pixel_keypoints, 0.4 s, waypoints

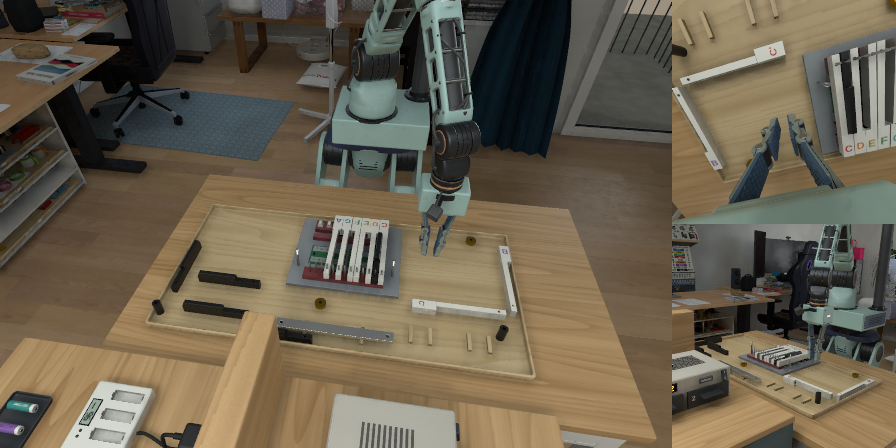R 217 51 966, -1 73 68, -99 -11 10, 16. Base. Camera 779, 0 -74 -68

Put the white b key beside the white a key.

R675490479667551480651549480 B500500500
